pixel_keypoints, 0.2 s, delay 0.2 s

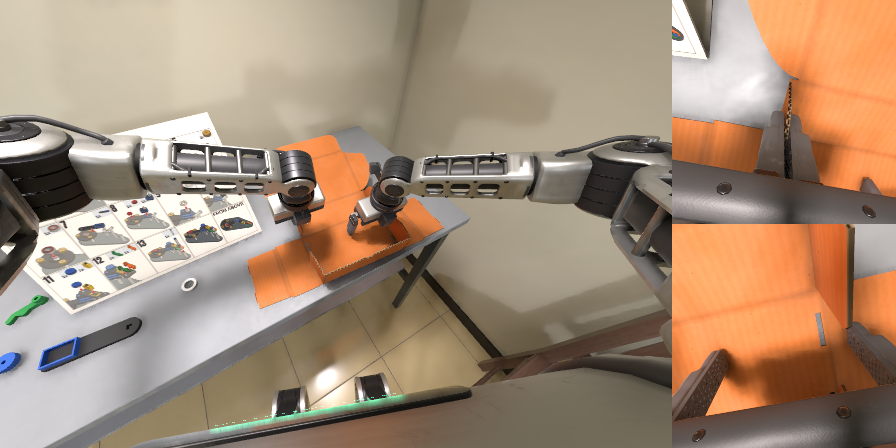R 93 -2 612, -11 42 90, 90 -34 27, 110. L -98 -12 563, -15 34 93, 90 -33 27, 3. Base. Head -8 52. Camera 494, 0 -62 -78

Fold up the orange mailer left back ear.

R545472530510516524552492525 L468481468473507475461514472 B500500500
